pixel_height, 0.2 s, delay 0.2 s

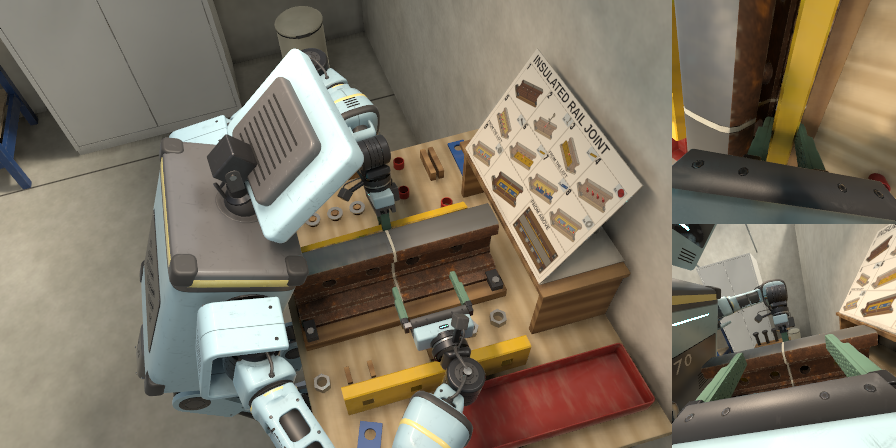R 58 1040 615, -24 0 97, 97 0 24, 110. L -16 1167 857, 9 93 -36, -23 37 90, 30. Base. Camera 1316, -9 79 60, 99 12 0

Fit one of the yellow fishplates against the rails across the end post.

R424285276500500500500 L385232142498501500485 B500500500
